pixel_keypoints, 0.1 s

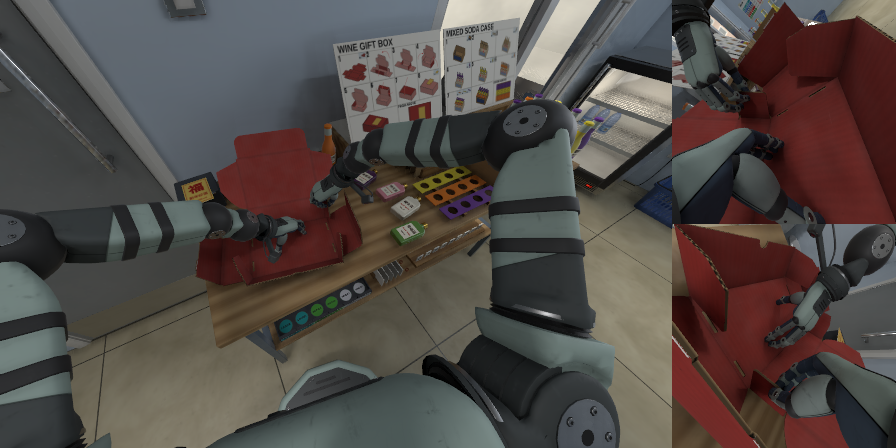R -22 -63 671, 9 28 96, -96 27 2, 4, tips 17 40 102, 18 50 103, 3 64 105, -10 64 103. L -132 54 667, 1 60 80, -63 62 -46, 81, tips 13 10 102, 17 -89 104, 3 -94 105, -10 -90 102. Base. Camera 1368, 0 -62 -78

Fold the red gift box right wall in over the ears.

R488449501494472503490474503t502526482i499481491m500500500r500500500 L449493526445546520466517517t501496501i500500500m499502501r500500500 B500500500
